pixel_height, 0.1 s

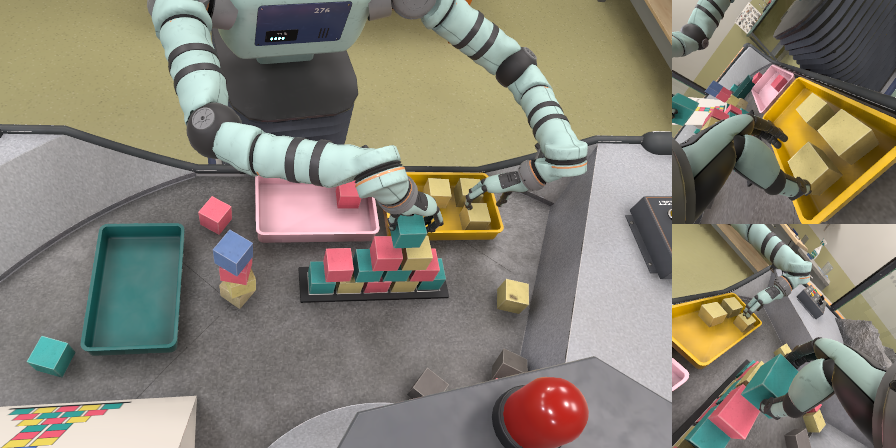R 236 799 513, -1 100 1, 100 1 10, 45, tips 12 10 105, 18 67 106, 4 68 105. L 454 938 676, -1 100 0, 100 1 8, 58, tips 13 -4 105, 18 -75 105, 3 -74 105. Base. Camera 1031, 11 84 53, 99 -13 0

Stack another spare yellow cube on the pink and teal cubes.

R412227227499500499485t501515498i500489499m499495499 L483203087500502499501t500501500i500500499m500501500 B500500500
